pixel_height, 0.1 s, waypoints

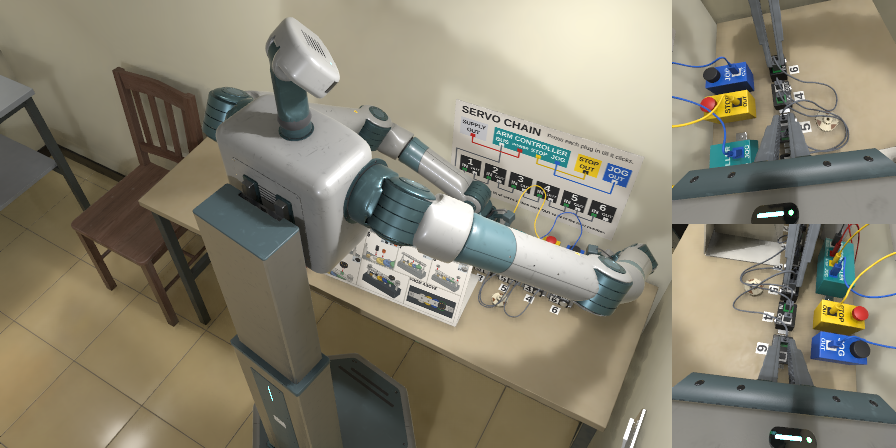R 515 1477 1012, -46 84 30, 52 -2 85, 14. L 396 1471 1088, 46 83 -30, -55 1 -83, 14. Base. Camera 1528, -6 75 66, 100 8 0

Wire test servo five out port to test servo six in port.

R562287050499500499486 L513268048500500500486 B500500500
